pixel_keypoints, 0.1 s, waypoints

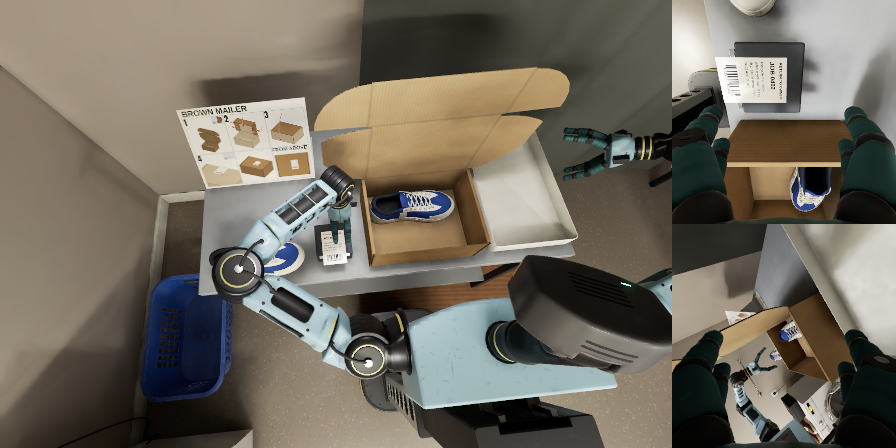R 658 -196 883, -80 -2 60, 40 72 56, 112, tips 19 -66 131, 19 66 131, -19 66 131, -19 -66 131. L 11 -16 942, 4 36 93, -10 -93 36, 112, tips 19 66 131, 19 -66 131, -19 -66 131, -19 66 131. Base. Camera 1060, -3 -37 -93

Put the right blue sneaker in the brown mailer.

R787388500731365500730424500t500500500i500501500m500500500r500500500 L467482496472478495474534497t500500500i500499500m500500500r500500501 B500499500
